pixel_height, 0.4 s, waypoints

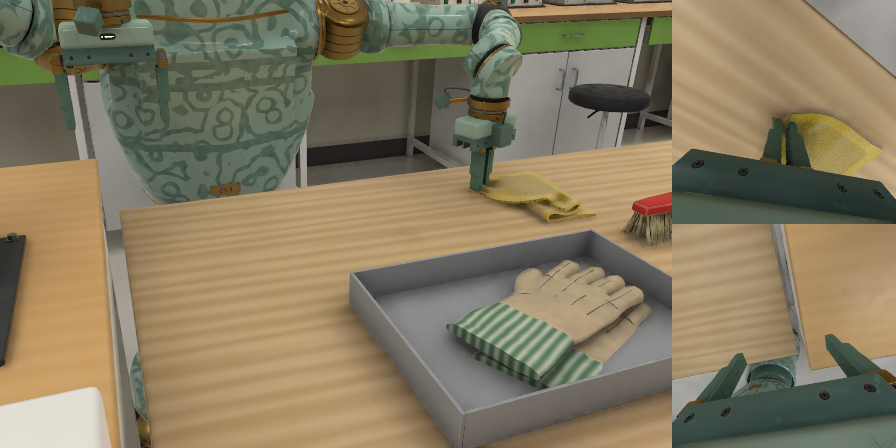R -292 225 823, 0 100 0, -94 0 -35, 110. L 256 396 1024, 0 100 0, 78 0 63, 7. Camera 412, 0 42 91, 100 -1 0

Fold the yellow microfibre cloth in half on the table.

R118115186 L480180017500500500501
